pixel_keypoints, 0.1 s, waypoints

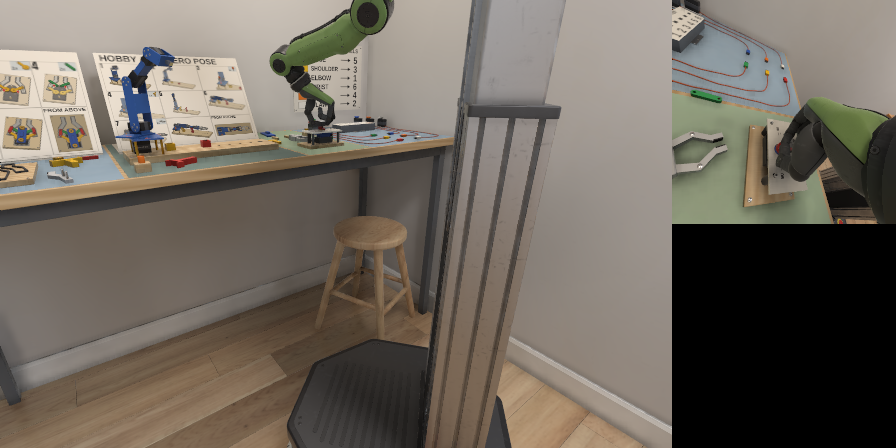R -45 -301 1125, 0 90 44, 98 -8 16, 0, tips 18 40 106, 19 51 107, 7 44 66, -10 41 58. Base. Camera 990, 0 -93 -37

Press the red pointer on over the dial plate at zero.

R482297491482357503488357498t501507496i501494497m500501497r500501499 B500500500
